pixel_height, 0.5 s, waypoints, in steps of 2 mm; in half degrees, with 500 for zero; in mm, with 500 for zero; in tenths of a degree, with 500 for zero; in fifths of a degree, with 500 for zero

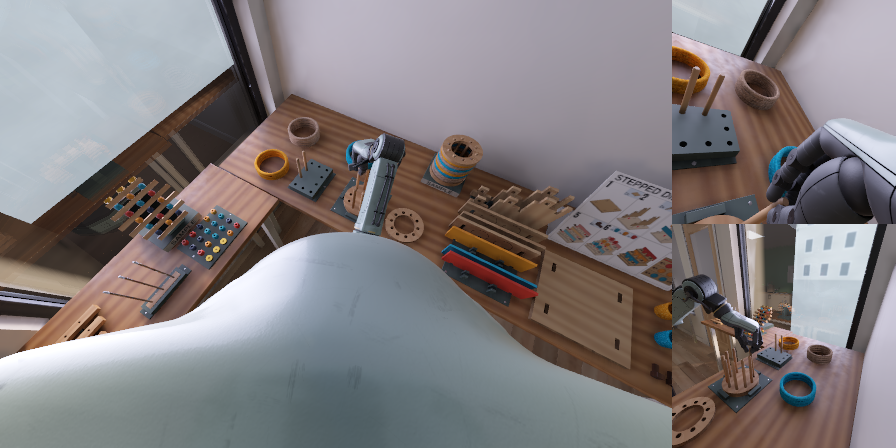R 92 716 578, 0 100 2, -25 -2 97, 3, tips 19 45 149, 31 66 150, 8 68 149, -13 48 77. Base. Head 5 64. Camera 1712, 0 90 44, 100 0 0

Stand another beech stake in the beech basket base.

R359171490498500499497t500501499i500499500m500499500r500500500 B500500500
